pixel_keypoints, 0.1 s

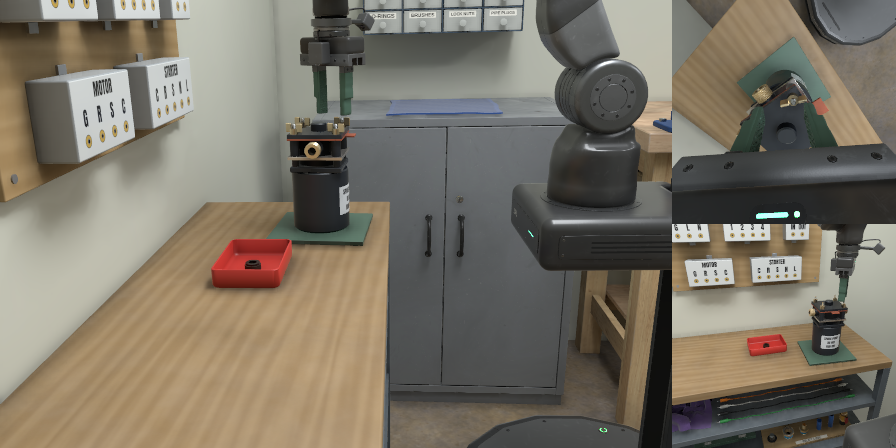R -4 -207 1175, 3 95 30, 77 17 -62, 44. Camera 370, -3 -95 -30

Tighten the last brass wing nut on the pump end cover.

R499221499486324496517327502
